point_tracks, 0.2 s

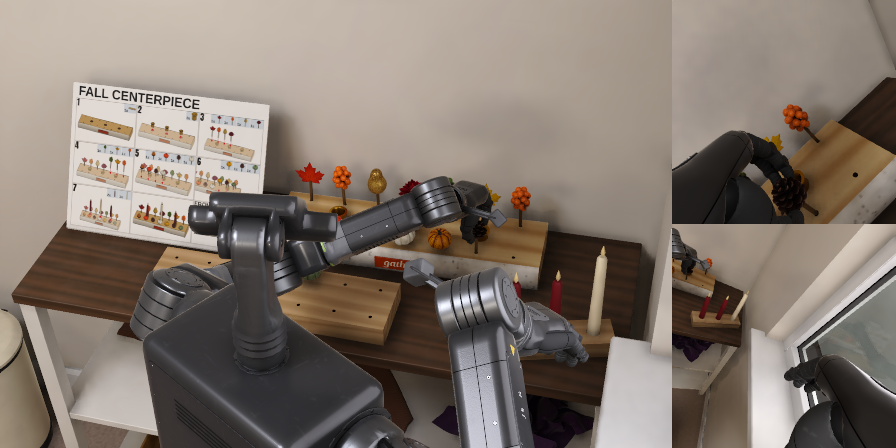R 219 178 1321, 6 77 64, 72 -47 51, 96, tips 15 -12 123, 21 106 124, 4 106 125, -13 107 122, -28 104 102. L 257 7 2063, 17 61 78, -43 75 -50, 31, tips 15 -24 124, 23 -70 125, 6 -69 125, -10 -43 56, -22 -41 51. Base. Camera 1446, -6 -77 -63
0: (526.4, 300.0, 1.244)
1: (489.1, 401.2, 1.291)
2: (551.4, 347.8, 1.350)
3: (0.015, -0.012, 0.123)
4: (0.021, 0.106, 0.124)
5: (0.004, 0.106, 0.125)
6: (-0.013, 0.107, 0.122)
7: (-0.028, 0.104, 0.102)
10: (469.8, 185.7, 1.970)
11: (469.4, 237.5, 2.050)
12: (479.5, 216.8, 2.075)
13: (0.015, -0.024, 0.124)
14: (0.023, -0.070, 0.125)
15: (0.006, -0.069, 0.125)
16: (-0.010, -0.043, 0.056)
17: (-0.022, -0.041, 0.051)
base: (0.000, 0.000, 0.000)

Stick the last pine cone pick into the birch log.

0: (526.4, 300.0, 1.244)
1: (489.2, 401.2, 1.291)
2: (551.6, 347.9, 1.350)
10: (469.9, 188.0, 1.973)
11: (471.1, 236.4, 2.058)
12: (478.2, 221.9, 2.075)
13: (0.016, -0.036, 0.121)
14: (0.023, -0.063, 0.124)
15: (0.006, -0.063, 0.123)
16: (-0.010, -0.042, 0.056)
17: (-0.021, -0.041, 0.052)
